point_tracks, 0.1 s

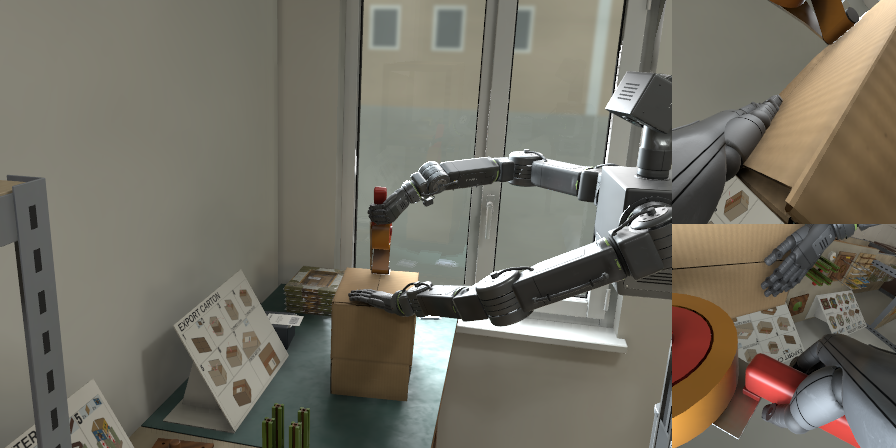R 94 -23 1797, -84 13 52, -28 73 -63, 0, tips 14 25 105, 17 38 100, 6 28 90, -7 24 85, -16 30 81. L 101 250 1723, -35 75 56, 60 64 -48, 25, tips 47 -87 63, 23 -120 82, 4 -128 86, -15 -121 82, -33 -103 71. Base. Camera 1714, 2 -96 -26
0: (408.4, 208.6, 1.735)
1: (370.0, 212.1, 1.804)
2: (368.2, 217.3, 1.791)
3: (0.014, 0.025, 0.105)
4: (0.017, 0.038, 0.100)
5: (0.006, 0.028, 0.090)
6: (-0.007, 0.024, 0.085)
7: (-0.016, 0.030, 0.081)
10: (391.2, 285.9, 1.656)
11: (378.6, 323.7, 1.712)
12: (367.8, 311.7, 1.734)
13: (0.047, -0.087, 0.063)
14: (0.023, -0.120, 0.082)
15: (0.004, -0.128, 0.086)
16: (-0.015, -0.121, 0.082)
17: (-0.033, -0.103, 0.071)
base: (0.000, 0.000, 0.000)

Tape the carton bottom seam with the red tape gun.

0: (406.9, 214.5, 1.707)
1: (368.0, 217.2, 1.776)
2: (366.2, 222.7, 1.764)
3: (0.012, 0.043, 0.101)
4: (0.017, 0.030, 0.095)
5: (0.007, 0.022, 0.082)
6: (-0.006, 0.021, 0.081)
7: (-0.013, 0.027, 0.077)
10: (392.0, 286.4, 1.656)
11: (379.3, 324.3, 1.712)
12: (368.6, 312.5, 1.733)
13: (0.046, -0.086, 0.063)
14: (0.022, -0.118, 0.084)
16: (-0.015, -0.119, 0.085)
